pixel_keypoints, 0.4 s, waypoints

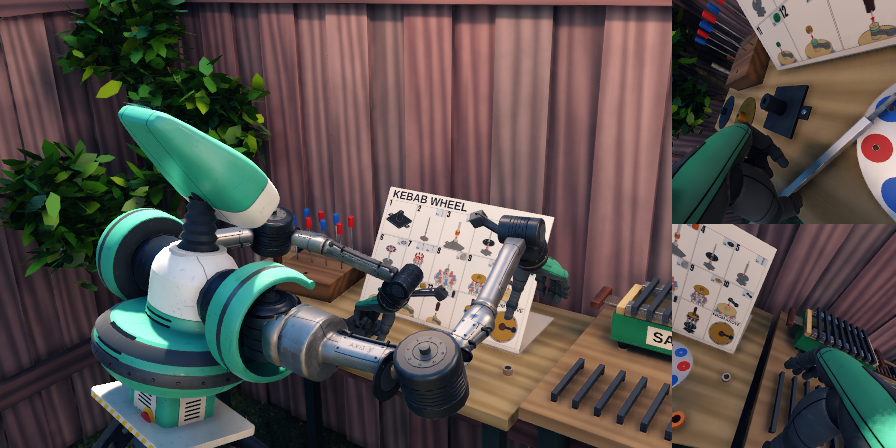R 362 150 1374, -7 88 47, 74 -27 62, 96, tips 15 -12 123, 21 106 124, 4 106 125, -13 107 122, -28 104 102. L 83 270 1665, -23 94 26, 31 32 -89, 19, tips 15 -23 125, 15 -71 126, 6 -44 74, -10 -40 67, -21 -39 59. Base. Camera 888, -5 -93 -36

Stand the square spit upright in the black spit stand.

R702534500 L548604501539682499531668502t500500500i500500500m500500499r500500500l500500499 B500500500
